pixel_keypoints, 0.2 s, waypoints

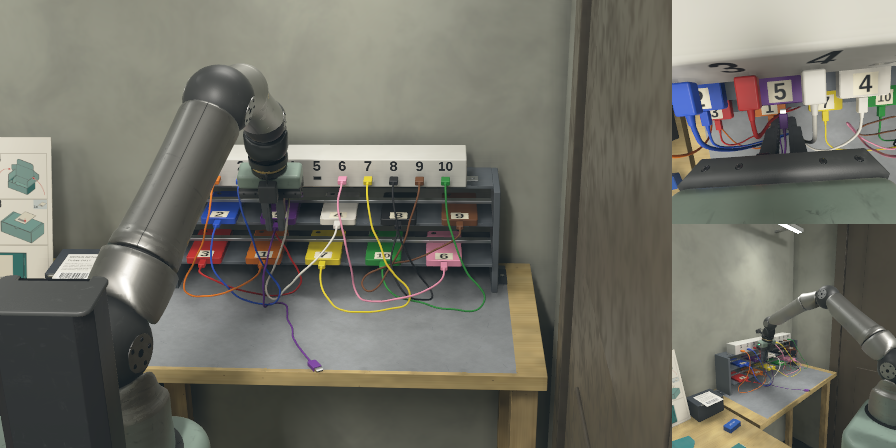R -111 -2 2045, 6 79 61, 100 1 -10, 11. Camera 978, -3 -91 -40

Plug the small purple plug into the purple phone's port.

R433417501434496501444496501
